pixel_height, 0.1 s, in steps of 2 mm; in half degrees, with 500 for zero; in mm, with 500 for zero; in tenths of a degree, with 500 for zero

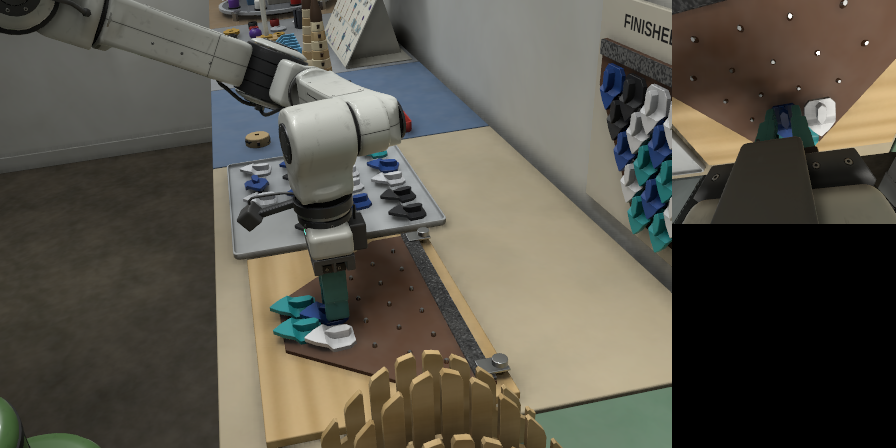R -49 496 700, 0 100 0, 17 0 -99, 23. Base. Camera 1334, -5 48 88, 100 10 0

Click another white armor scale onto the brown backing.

R334298421
